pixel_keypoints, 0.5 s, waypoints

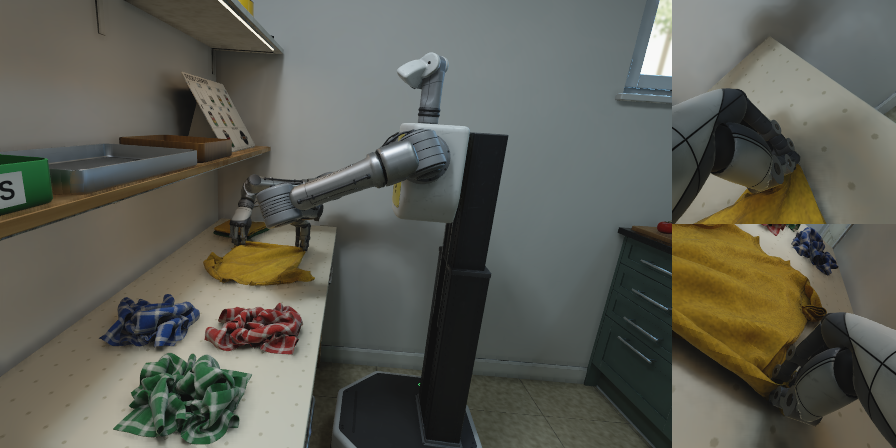R -380 80 1508, -8 98 19, -17 18 -97, 0, tips 18 44 133, 26 55 135, 4 54 134, -11 51 131. L -129 95 1479, -6 96 29, -15 28 -95, 0, tips 19 -54 131, 25 -59 137, 6 -56 136, -11 -51 132. Base. Camera 1313, 7 -96 -26

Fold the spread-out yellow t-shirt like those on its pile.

R410476497408518496405520496t504534482i494477489m501489495r500500500 L468483495466527496467525496t503475484i495526487m500511494r500500500 B500500500
